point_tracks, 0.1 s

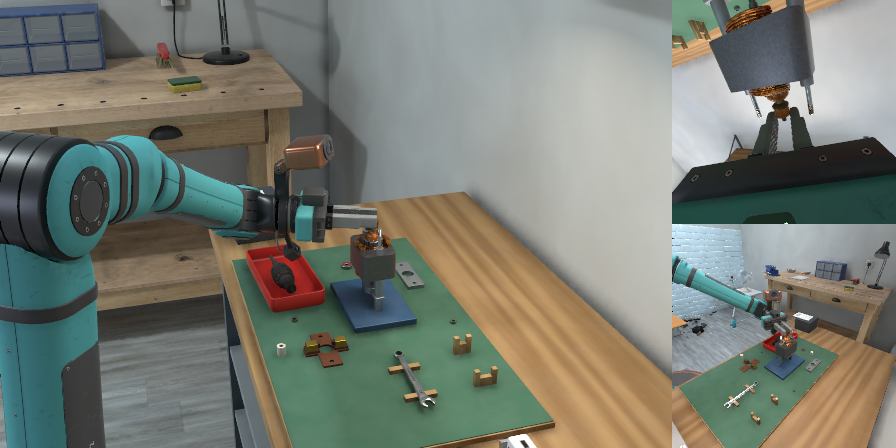R 57 -10 1291, 100 5 -2, 4 -43 90, 18. Camera 728, -1 -90 -43
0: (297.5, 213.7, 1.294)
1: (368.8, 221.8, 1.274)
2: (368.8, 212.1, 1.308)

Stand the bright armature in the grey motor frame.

0: (297.6, 217.1, 1.297)
1: (368.7, 222.9, 1.285)
2: (368.8, 217.8, 1.303)
